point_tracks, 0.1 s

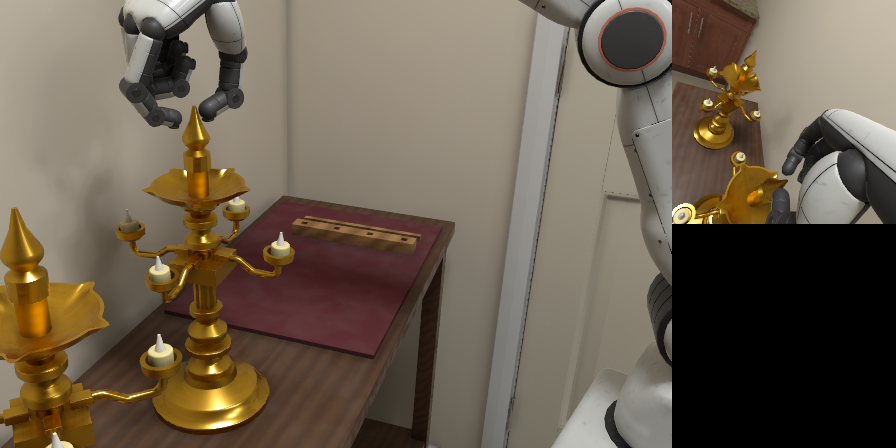R -161 -110 805, -2 91 42, -78 24 -57, 9, tips 24 45 155, 25 88 157, 9 62 106, -14 57 93, -31 57 83. Base. Camera 1345, 2 -91 -42
0: (181.6, 11.6, 0.755)
1: (200.4, 121.4, 0.814)
2: (176.6, 125.8, 0.797)
3: (0.024, 0.045, 0.155)
4: (0.025, 0.088, 0.157)
5: (0.009, 0.062, 0.106)
6: (-0.014, 0.057, 0.093)
7: (-0.031, 0.057, 0.083)
base: (0.000, 0.000, 0.000)

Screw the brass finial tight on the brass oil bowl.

0: (182.1, 12.8, 0.755)
1: (205.9, 121.6, 0.817)
2: (171.8, 128.0, 0.793)
3: (0.023, 0.036, 0.155)
4: (0.023, 0.097, 0.156)
6: (-0.014, 0.057, 0.094)
7: (-0.030, 0.056, 0.084)
